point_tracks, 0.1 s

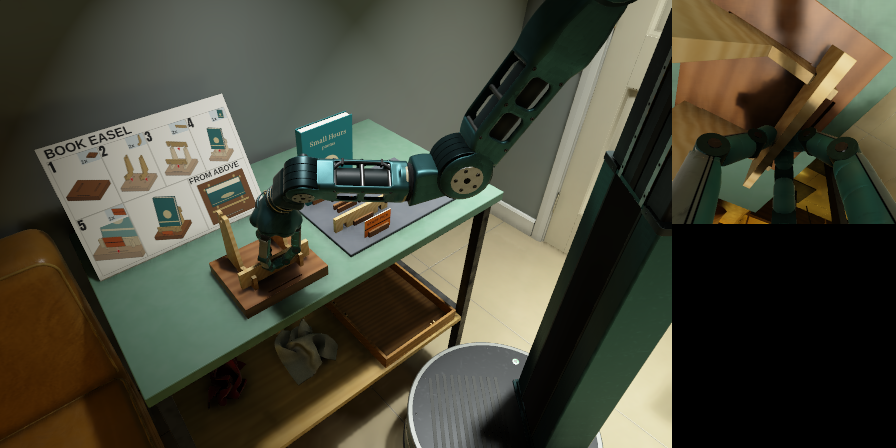R -129 80 946, -13 82 55, 60 51 -62, 3, tips 0 -16 152, 6 3 149, -5 3 151. Base. Camera 1526, -3 -77 -63
0: (275.8, 212.9, 0.880)
1: (269.2, 258.8, 0.953)
2: (275.0, 265.2, 0.939)
3: (0.000, -0.016, 0.152)
4: (0.006, 0.003, 0.149)
5: (-0.005, 0.003, 0.151)
base: (0.000, 0.000, 0.000)

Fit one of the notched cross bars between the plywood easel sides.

0: (276.2, 215.5, 0.884)
1: (268.3, 259.7, 0.960)
2: (276.6, 268.7, 0.940)
3: (0.000, 0.006, 0.140)
4: (-0.014, -0.009, 0.133)
5: (0.020, -0.011, 0.131)
